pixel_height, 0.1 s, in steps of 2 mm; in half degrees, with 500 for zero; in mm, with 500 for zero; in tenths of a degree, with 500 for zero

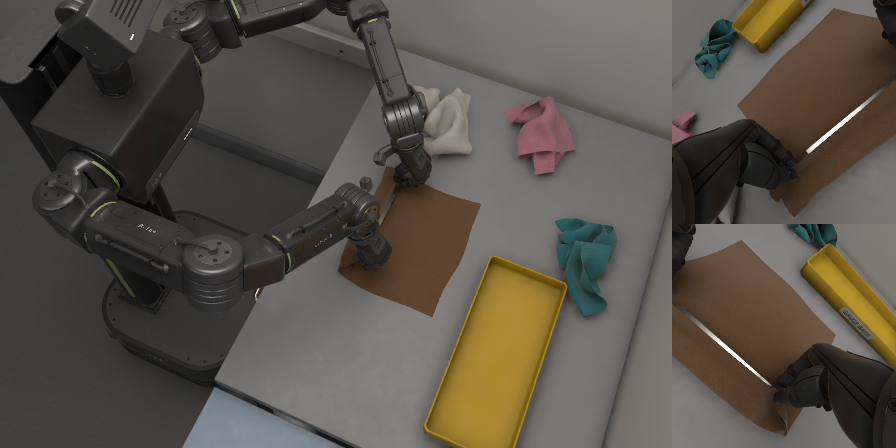R 46 1293 618, -37 91 18, 82 41 -39, 0, tips 10 35 105, 19 42 105, 6 45 106, -8 36 47, -18 35 43. L 128 1295 790, -37 91 18, -82 -41 39, 0, tips 12 -32 105, 20 -41 105, 6 -43 106, -8 -36 47, -18 -35 43. Base. Camera 2172, -1 88 47, 100 1 0

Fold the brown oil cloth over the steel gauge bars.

R364253440500500501500t507533483i497485493m498485491r500499500l500500500 L401181439501500501501t504468483i495515492m497515491r500500499l500500500 B500500500
